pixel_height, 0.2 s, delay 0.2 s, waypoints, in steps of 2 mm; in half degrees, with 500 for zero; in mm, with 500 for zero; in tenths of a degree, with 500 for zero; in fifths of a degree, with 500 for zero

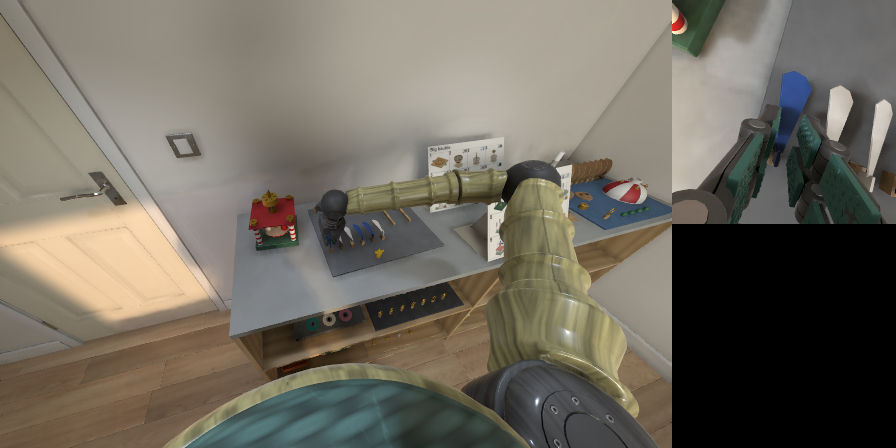R -26 618 596, -10 94 32, 95 -1 32, 18. Base. Head -21 42. Camera 1488, 0 68 74, 100 0 0

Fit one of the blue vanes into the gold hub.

R328237435500501500482
